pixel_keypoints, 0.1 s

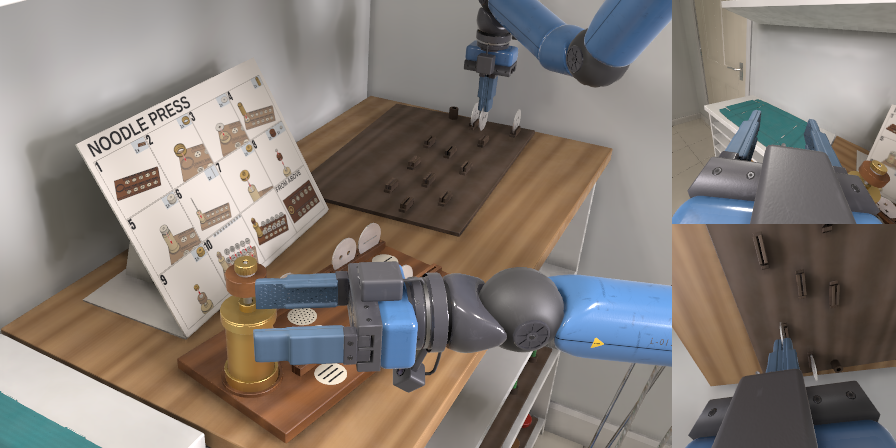R 310 -249 1562, -2 86 51, -89 -25 39, 1. L -59 82 655, -100 3 -7, -7 -50 86, 63. Base. Camera 670, 1 -86 -50

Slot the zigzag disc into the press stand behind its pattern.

R647245468644332470638331469 L568633499432599499431685499 B500500500
